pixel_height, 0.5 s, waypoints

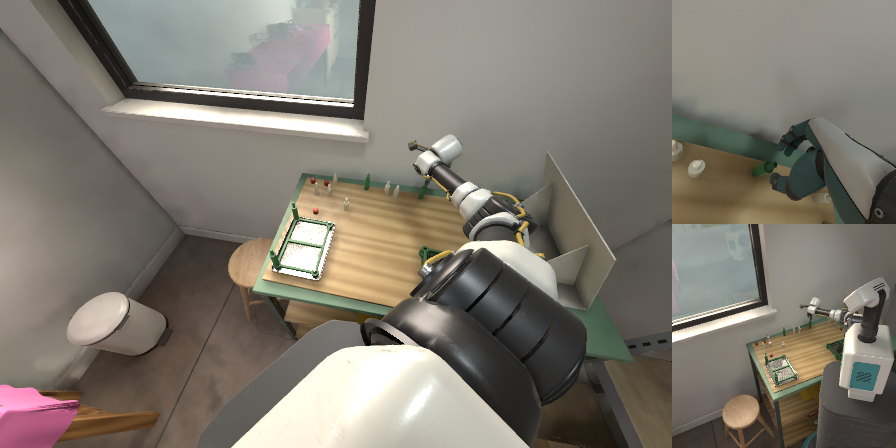R 366 587 684, 0 100 0, 48 0 88, 33, tips 15 23 124, 24 71 125, 7 71 126, -10 40 66, -21 39 59. Base. Head -40 52. Camera 705, 0 79 61, 100 0 0

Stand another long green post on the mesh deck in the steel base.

R424186078500500500501t500500500i500500500m500500500r500500500l500500500 B500500500
